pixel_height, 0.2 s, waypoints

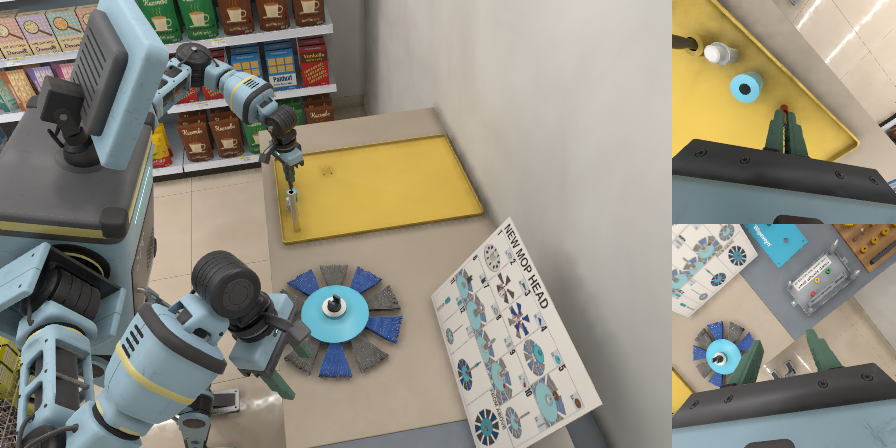R -101 717 372, 33 94 -11, -31 0 -95, 60. L -195 1030 1173, 0 100 1, -62 -1 79, 4. Base. Camera 1073, -4 73 69, 100 5 0

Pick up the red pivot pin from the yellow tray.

R294370356 L288174054498499501496 B500500500
